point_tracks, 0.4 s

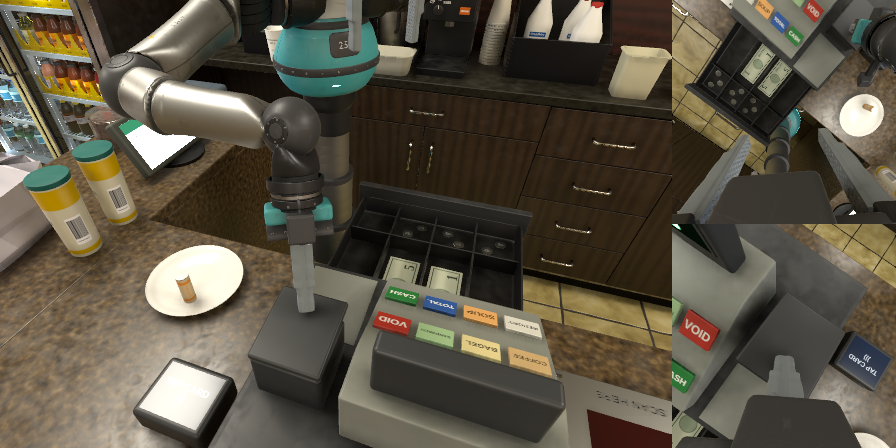R -41 105 527, 5 95 32, -98 10 -14, 0. L 67 -258 540, 1 77 64, -90 28 -32, 80. Camera 628, -1 -77 -64
0: (297.6, 215.8, 0.488)
1: (312.2, 299.7, 0.528)
2: (297.4, 301.6, 0.525)
10: (390.1, -73.3, 0.463)
11: (351.0, 40.4, 0.523)
12: (413.7, 31.3, 0.556)

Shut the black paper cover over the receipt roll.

0: (298.2, 221.1, 0.495)
1: (312.7, 303.5, 0.535)
2: (298.1, 305.4, 0.532)
